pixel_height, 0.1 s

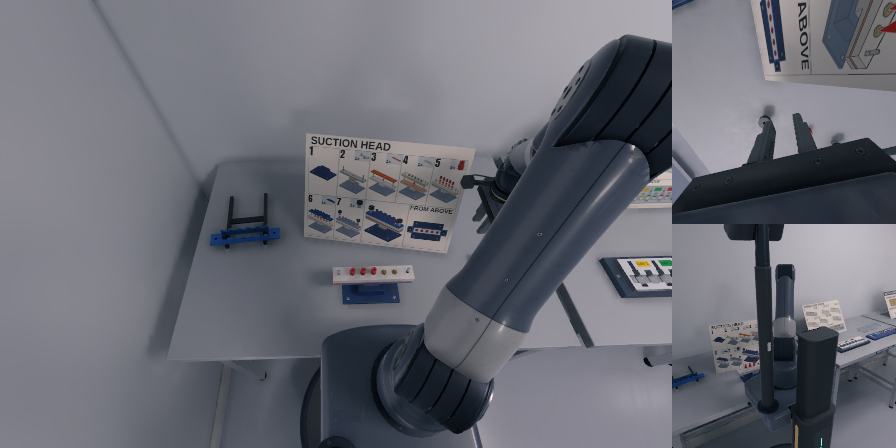R 375 622 420, -1 100 0, -3 0 100, 28. Base. Head -2 56. Camera 744, 0 83 56, 100 0 0

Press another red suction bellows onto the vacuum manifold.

R493219108500500499500 B500500500
